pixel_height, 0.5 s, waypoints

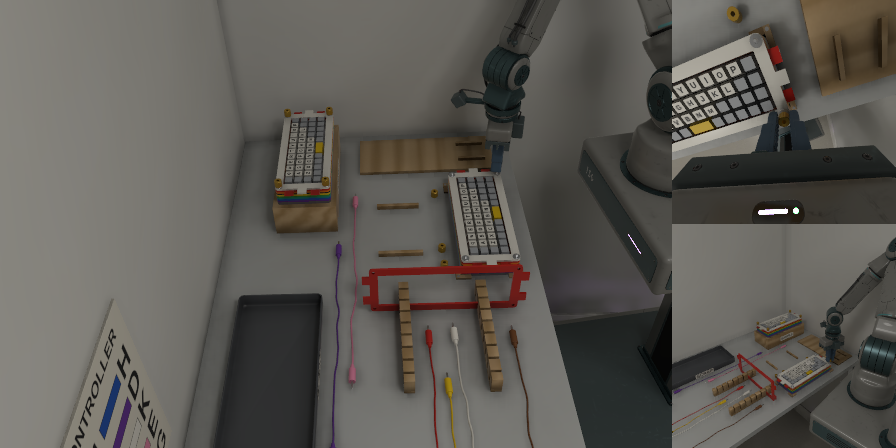R 275 911 1147, 1 100 -1, 27 0 96, 14. Base. Camera 980, -5 68 73, 100 7 0

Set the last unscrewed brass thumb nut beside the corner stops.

R477165080501599499486 B500500500
